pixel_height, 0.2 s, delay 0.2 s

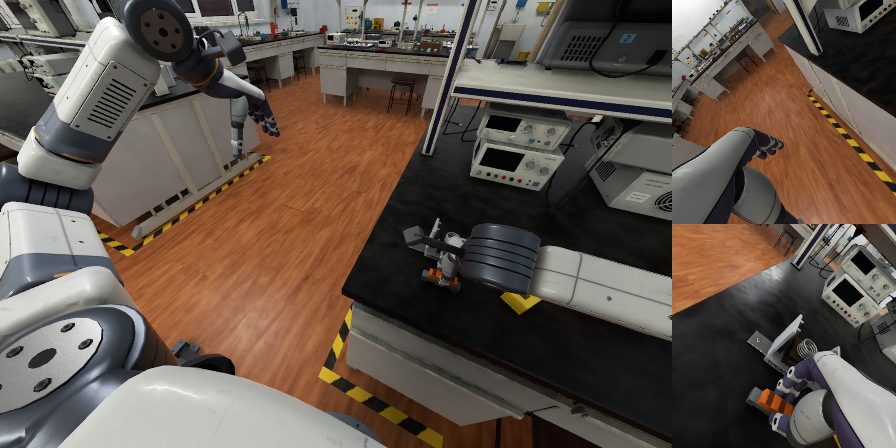R 232 418 269, 0 100 0, 44 0 90, 12, tips 15 32 124, 23 59 126, 6 59 125, -10 43 56, -22 41 51. L -168 207 465, 0 100 0, -44 0 -90, 96, tips 15 12 123, 21 -106 124, 4 -106 125, -13 -107 122, -28 -104 102. Base. Camera 449, 0 70 72, 100 0 0

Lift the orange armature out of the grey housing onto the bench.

R443274032500500500516t500490499i500512499m500511499r500499502l500499502 L256140242
